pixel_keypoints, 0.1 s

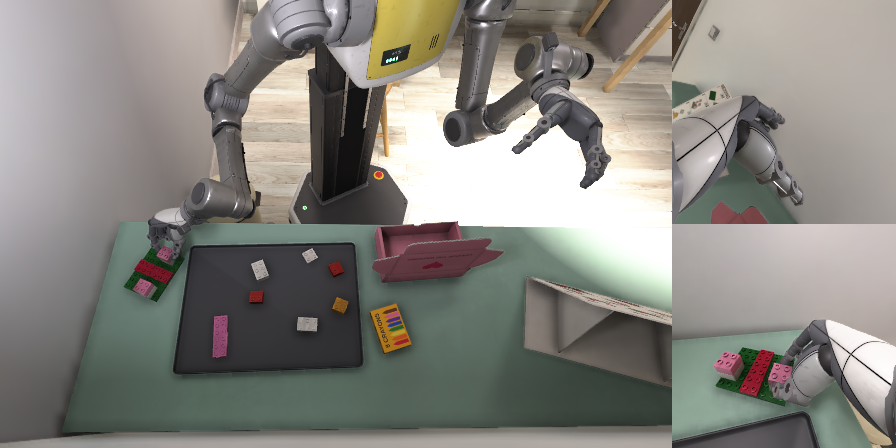R -433 70 948, -26 81 53, -90 -40 16, 17, tips 15 27 134, 17 72 135, 7 48 68, -11 47 60. L 375 -110 639, -55 81 -21, -83 -47 31, 104, tips 9 10 133, 25 -112 135, 6 -113 135, -11 -113 131. Base. Camera 943, 5 -45 -89

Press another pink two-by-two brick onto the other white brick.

R331481498337545497322534498t500499500i500502500m500500500r500499500 L745324500681380500754425500 B500500500
